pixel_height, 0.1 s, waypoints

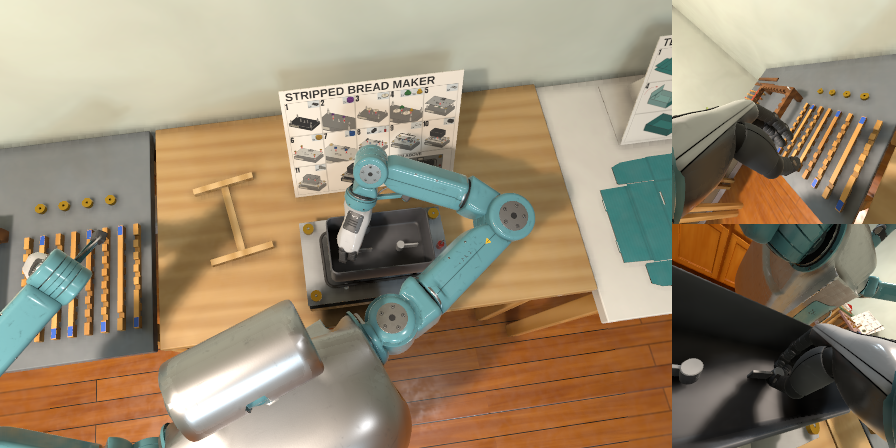R 37 1043 290, 3 100 -7, -45 -5 -89, 9, tips 16 33 124, 21 58 125, 7 57 125. L -525 934 205, 0 100 0, 96 0 -28, 26, tips 15 -26 124, 25 -67 125, 6 -67 125. Base. Camera 1195, 0 95 32, 100 0 0

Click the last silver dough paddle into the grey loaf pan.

R353248146500500500491t504531486i499478490m499488494 L069275260500500500499i500500500m500500500 B500500500
